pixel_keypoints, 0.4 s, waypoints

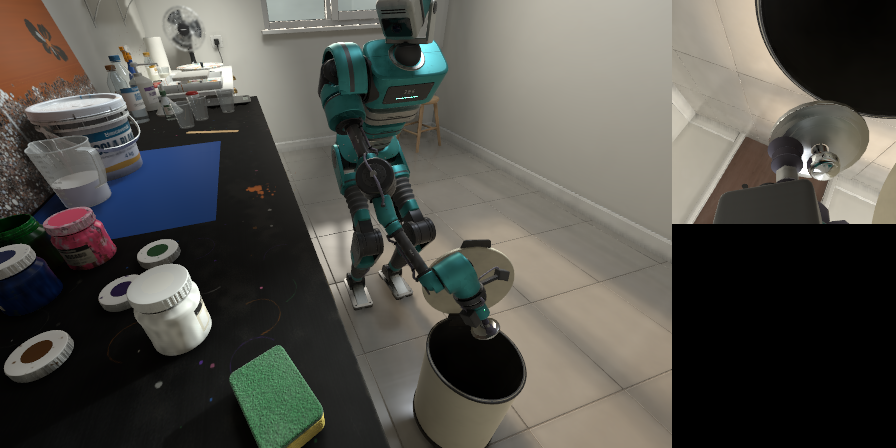R 365 253 707, 54 81 23, -40 0 92, 0. Camera 1106, -4 -82 -57

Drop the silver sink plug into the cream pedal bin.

R628615527653673527646668526
